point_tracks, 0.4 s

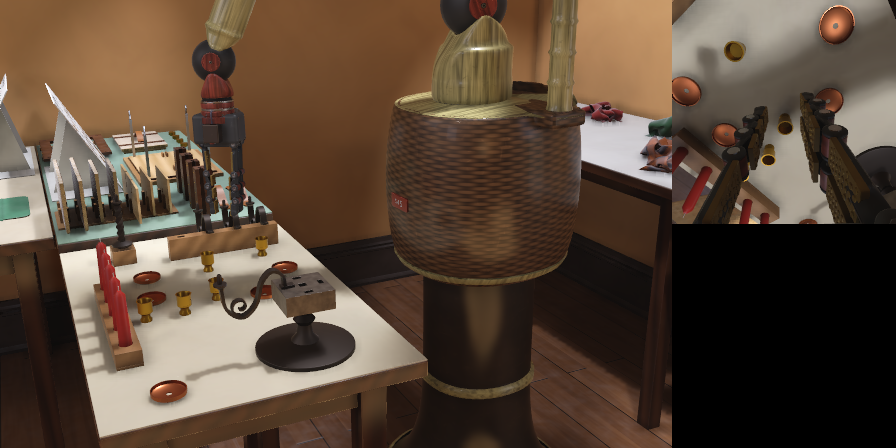R -220 -41 1542, 4 96 26, 98 2 -22, 34. Base. Camera 1378, -3 -95 -32
0: (219.4, 142.3, 1.511)
1: (211.2, 202.1, 1.548)
2: (236.9, 202.5, 1.536)
base: (0.000, 0.000, 0.000)

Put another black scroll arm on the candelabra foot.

0: (207.8, 142.3, 1.611)
1: (200.0, 199.4, 1.641)
2: (225.7, 197.7, 1.646)
